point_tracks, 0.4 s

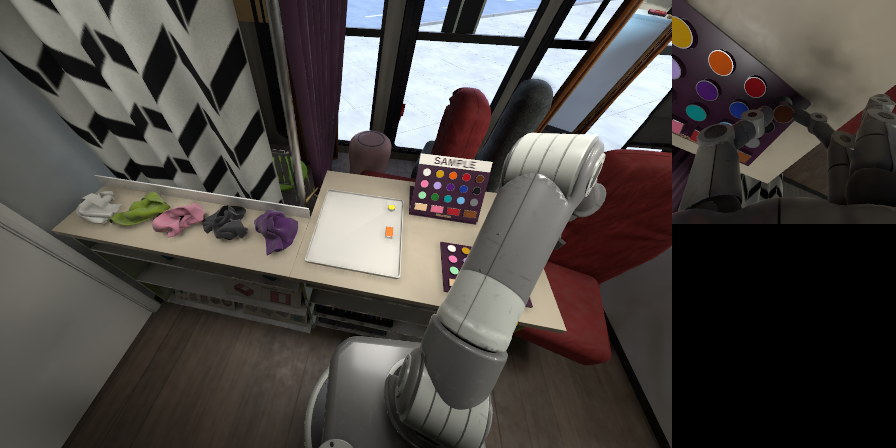R 624 103 839, 2 62 78, 91 -33 24, 26, tips 0 -26 176, 30 113 166, 0 23 178, -30 113 166. Base. Camera 771, 0 -62 -78
0: (536.5, 232.3, 0.744)
1: (509.6, 255.1, 0.833)
2: (519.3, 250.3, 0.844)
3: (0.000, -0.026, 0.176)
4: (0.030, 0.113, 0.166)
5: (0.000, 0.023, 0.178)
6: (-0.030, 0.113, 0.166)
base: (0.000, 0.000, 0.000)

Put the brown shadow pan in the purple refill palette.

0: (533.1, 235.3, 0.757)
1: (508.5, 256.6, 0.847)
2: (515.0, 253.4, 0.855)
3: (0.000, -0.024, 0.175)
4: (0.030, 0.117, 0.163)
5: (0.000, 0.018, 0.177)
